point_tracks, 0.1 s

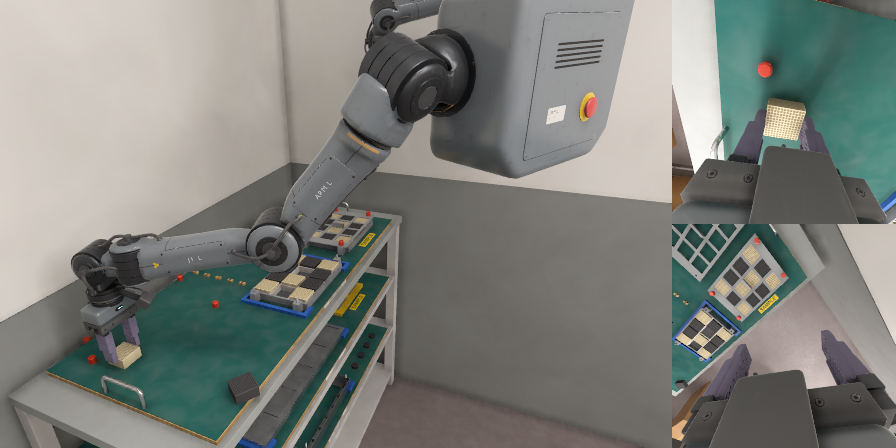R 135 -327 1333, 3 91 41, 81 -26 53, 94. L -452 261 933, 3 91 41, 40 -39 83, 46. Base. Camera 656, -3 -91 -41
0: (380.3, 72.8, 1.283)
1: (365.1, 117.1, 1.303)
2: (393.5, 112.1, 1.363)
10: (107.6, 299.1, 0.884)
11: (133.4, 337.3, 0.961)
12: (108.1, 356.8, 0.906)
base: (0.000, 0.000, 0.000)

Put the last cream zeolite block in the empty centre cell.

0: (380.2, 72.8, 1.283)
1: (365.0, 117.2, 1.303)
2: (393.5, 112.1, 1.363)
10: (106.6, 294.8, 0.880)
11: (131.6, 334.3, 0.955)
12: (108.4, 351.9, 0.905)
